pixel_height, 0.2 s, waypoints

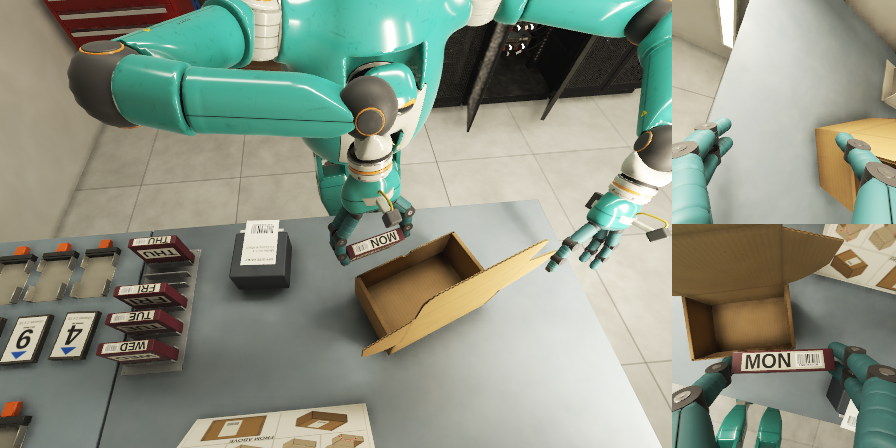R 48 484 265, 8 97 -23, -93 -1 -37, 98, tips 0 -59 146, 12 56 147, -12 56 147. L 445 593 274, -27 86 -43, -87 -41 -27, 114, tips 0 66 145, 12 -65 147, -12 -65 146. Base. Camera 717, -3 85 53, 100 3 0

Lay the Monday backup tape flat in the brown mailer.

R404246219505496501486t500510501i500491501m500492501 L573261124500500500499t500500500i500500500m500500500 B500500500
